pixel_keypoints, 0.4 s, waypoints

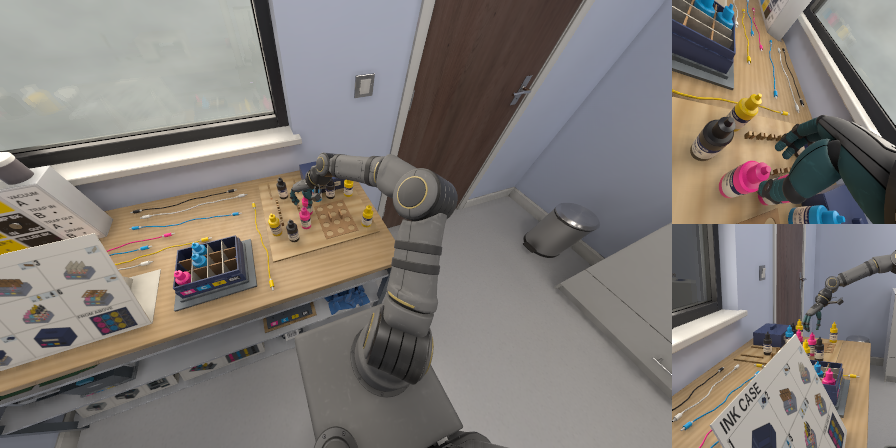R -118 -74 799, 0 63 78, -91 -32 26, 38, tips 13 14 105, 20 65 106, 6 64 106. Base. Camera 711, 0 -63 -78

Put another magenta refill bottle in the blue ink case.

R463438529472478528461472523t500507499i500493499m500494499 B500500500
